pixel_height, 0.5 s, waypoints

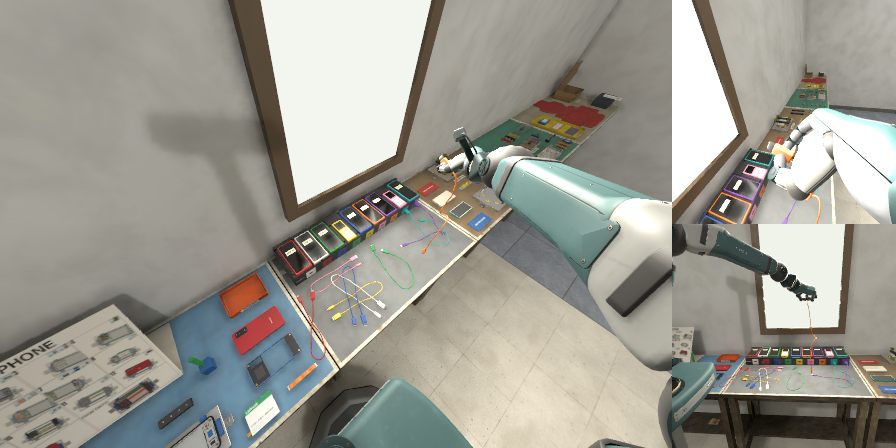R 290 366 509, -41 71 57, 81 -1 59, 0, tips 20 37 106, 19 55 107, 7 45 63. Base. Head 52 50. Camera 825, 0 77 64, 100 0 0

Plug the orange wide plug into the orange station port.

R442166461500499500501t500508497i501494497m500499500 B500500500
